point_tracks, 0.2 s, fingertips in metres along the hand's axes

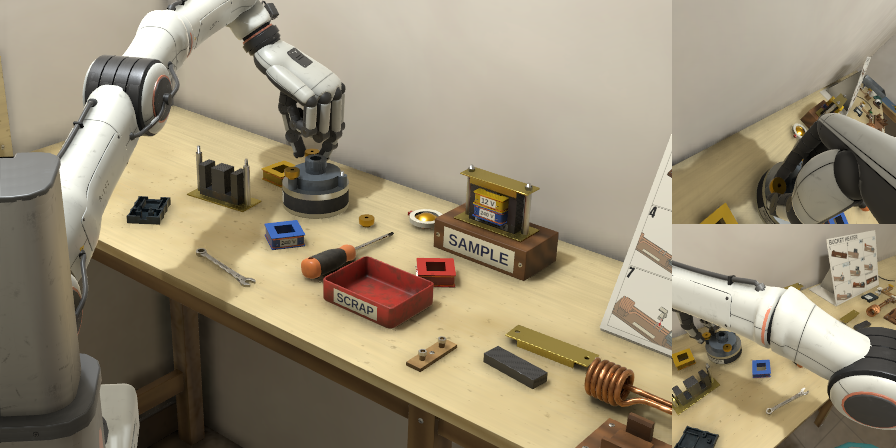R -40 -129 1915, -1 90 44, 92 18 -34, 10, tips 21 43 178, 22 87 179, 9 62 105, -14 57 94, -30 55 84. Base. Camera 799, 1 -90 -43
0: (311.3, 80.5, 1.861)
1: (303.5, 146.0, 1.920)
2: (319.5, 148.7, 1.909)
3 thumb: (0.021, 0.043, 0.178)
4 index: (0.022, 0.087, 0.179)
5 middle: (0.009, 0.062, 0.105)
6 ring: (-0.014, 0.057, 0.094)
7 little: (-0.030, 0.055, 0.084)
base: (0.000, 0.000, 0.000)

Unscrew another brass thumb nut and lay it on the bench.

0: (311.9, 80.7, 1.861)
1: (306.6, 146.8, 1.917)
2: (317.5, 148.4, 1.911)
3 thumb: (0.022, 0.050, 0.175)
4 index: (0.023, 0.081, 0.176)
5 middle: (0.009, 0.062, 0.103)
6 ring: (-0.014, 0.057, 0.092)
7 little: (-0.030, 0.056, 0.083)
